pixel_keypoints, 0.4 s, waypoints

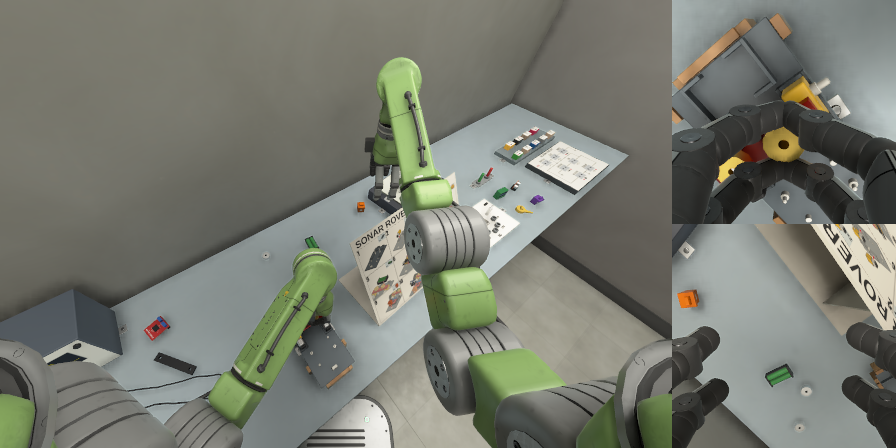R 120 -107 694, 0 62 78, 1 78 -62, 74, tips 18 -45 146, 18 45 147, -18 45 147, -18 -45 147. L -60 248 713, -7 61 79, 100 8 2, 0, tips 19 3 146, 18 -4 146, -18 -3 145, -18 4 145. Base. Head 0 52. Camera 1597, 0 -62 -79

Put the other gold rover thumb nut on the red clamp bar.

R551380499542420503546459496t500500500i500500500m500500500r500500500 L477610502483636502472634502t500504500i500498499m500496500r500503500 B500500500
